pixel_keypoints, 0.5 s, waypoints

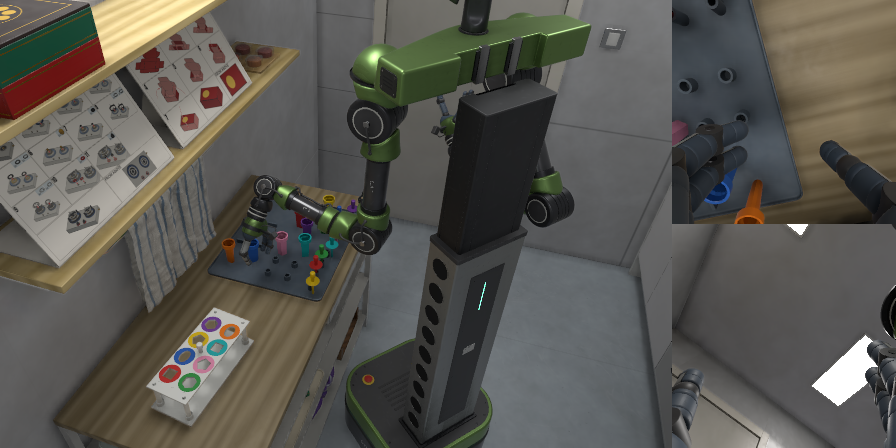R 369 -423 1748, -8 -87 -49, 49 39 -78, 126, tips 0 -75 146, 12 74 147, -12 74 147. L -252 99 1764, -2 78 63, -61 49 -62, 58, tips 0 38 146, 12 -37 147, -12 -37 147. Base. Camera 2122, 1 -78 -63

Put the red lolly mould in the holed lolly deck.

R614354500600293500630307500t500500500i500500500m500500500 L441460575430505581455499563t500500500i500500500m500500500 B500500500
